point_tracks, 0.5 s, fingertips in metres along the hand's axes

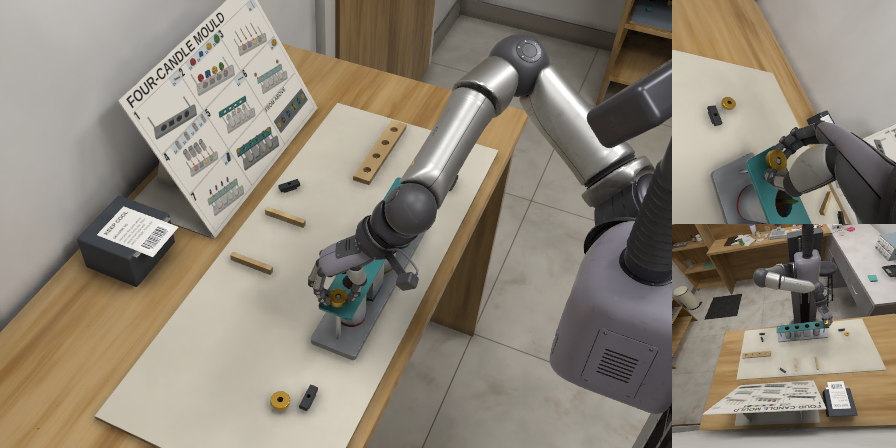R 5 108 1195, 1 69 72, -100 -3 4, 22, tips 12 23 104, 20 57 105, 5 57 105, -9 36 47. Base. Camera 1063, 0 -69 -72
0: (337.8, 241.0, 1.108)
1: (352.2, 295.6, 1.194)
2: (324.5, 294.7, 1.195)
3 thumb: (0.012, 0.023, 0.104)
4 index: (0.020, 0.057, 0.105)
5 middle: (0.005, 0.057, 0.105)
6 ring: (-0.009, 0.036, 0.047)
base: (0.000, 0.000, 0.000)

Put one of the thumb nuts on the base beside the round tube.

0: (338.0, 242.6, 1.108)
1: (340.6, 303.4, 1.186)
2: (335.4, 290.0, 1.203)
3 thumb: (0.016, 0.047, 0.095)
4 index: (0.018, 0.044, 0.101)
5 middle: (0.005, 0.045, 0.100)
